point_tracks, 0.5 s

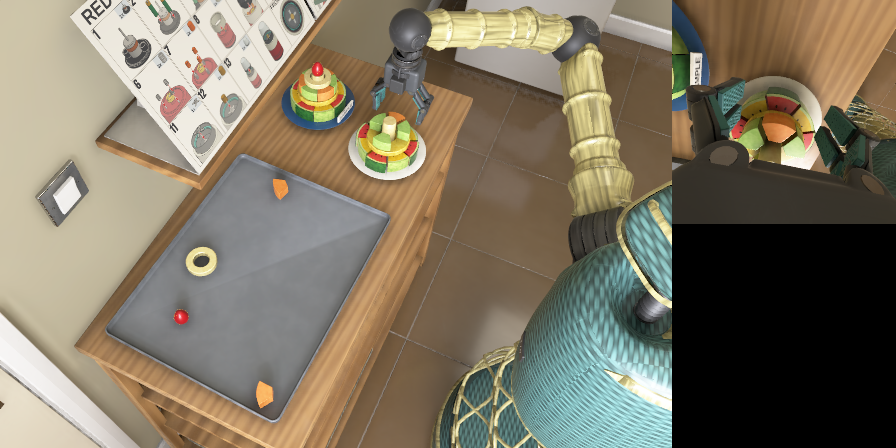R 152 -274 1478, 0 54 84, 90 37 -24, 98. Camera 2036, 1 -54 -84
0: (404.0, 69.5, 1.377)
1: (376.5, 99.5, 1.492)
2: (422.5, 115.7, 1.464)

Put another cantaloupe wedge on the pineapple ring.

0: (404.5, 66.0, 1.368)
1: (376.7, 96.3, 1.483)
2: (423.2, 112.7, 1.455)
